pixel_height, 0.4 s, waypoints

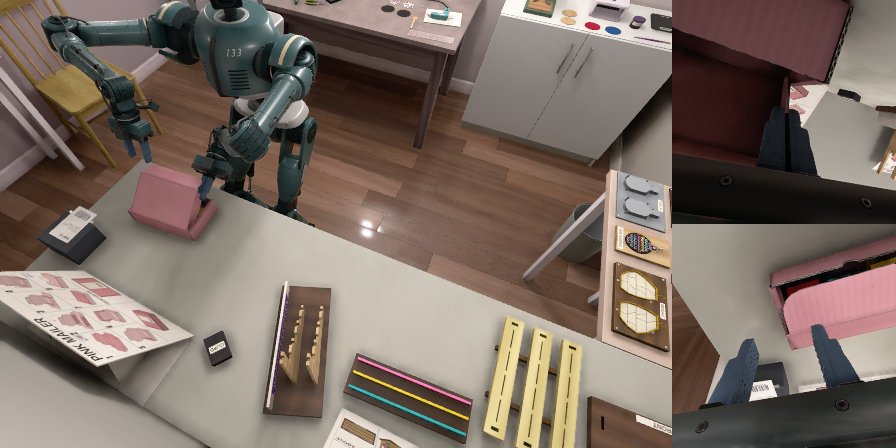R -593 797 783, -9 97 -22, 92 0 -39, 50. L -415 881 695, -30 35 -89, 95 10 -28, 1. Base. Camera 976, 0 83 56, 100 -1 0

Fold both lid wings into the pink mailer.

R164161159507499497500 L200195096500500501499 B500500500
